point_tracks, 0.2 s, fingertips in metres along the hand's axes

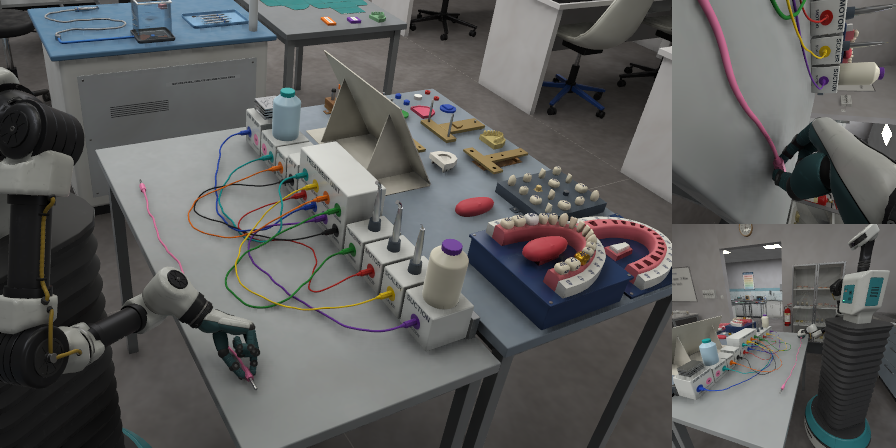R -180 291 1332, 30 95 -8, 86 -23 46, 0, tips 15 38 124, 15 61 126, 6 44 67, -10 40 59, -21 39 53. Base. Camera 1022, 9 -82 -57
0: (226.7, 311.5, 1.342)
1: (239.4, 371.5, 1.328)
2: (248.7, 368.1, 1.337)
3 thumb: (0.015, 0.038, 0.124)
4 index: (0.015, 0.061, 0.126)
5 middle: (0.006, 0.044, 0.067)
6 ring: (-0.010, 0.040, 0.059)
7 little: (-0.021, 0.039, 0.053)
base: (0.000, 0.000, 0.000)

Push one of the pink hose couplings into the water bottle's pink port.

0: (227.7, 304.0, 1.340)
1: (241.9, 363.5, 1.328)
2: (251.0, 360.0, 1.338)
3 thumb: (0.017, 0.059, 0.116)
4 index: (0.020, 0.037, 0.116)
5 middle: (0.006, 0.044, 0.065)
6 ring: (-0.010, 0.041, 0.057)
7 little: (-0.021, 0.040, 0.052)
